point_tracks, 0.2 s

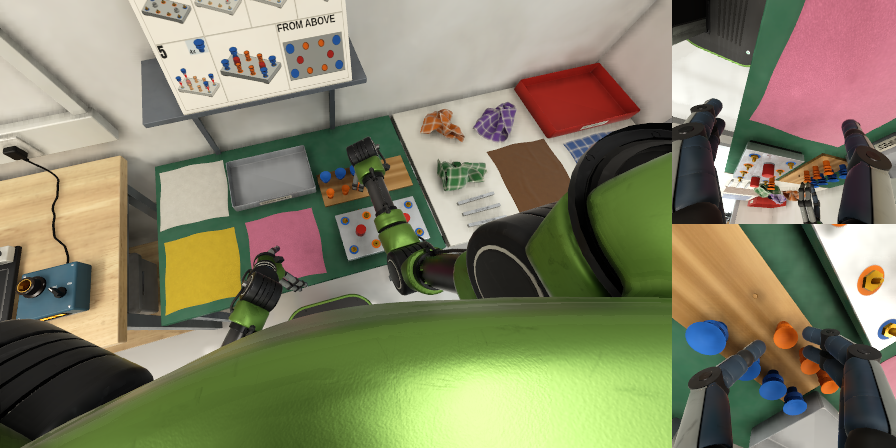R 91 -158 988, -2 44 90, -30 85 -43, 40, tips 0 -29 146, 12 28 147, -12 28 146. L -149 137 856, 28 15 95, -58 -76 29, 126, tips 0 75 145, 12 -74 147, -12 -74 147. Base. Head -15 69. Camera 1730, 0 -36 -93
0: (363.9, 158.0, 0.880)
1: (362.1, 173.3, 1.001)
2: (357.8, 186.2, 0.975)
3: (0.000, -0.029, 0.146)
4: (0.012, 0.028, 0.147)
5: (-0.012, 0.028, 0.146)
10: (268.1, 266.3, 0.743)
11: (275.8, 248.1, 0.878)
12: (300.1, 285.6, 0.835)
13: (0.000, 0.075, 0.145)
14: (0.012, -0.074, 0.147)
15: (-0.012, -0.074, 0.147)
base: (0.000, 0.000, 0.000)
head: (-0.260, 1.199)

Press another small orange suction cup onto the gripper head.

0: (363.4, 160.7, 0.893)
1: (361.6, 175.3, 1.014)
2: (357.4, 188.2, 0.988)
3: (0.000, -0.029, 0.145)
10: (268.1, 266.4, 0.742)
11: (275.8, 248.1, 0.878)
12: (300.2, 285.7, 0.835)
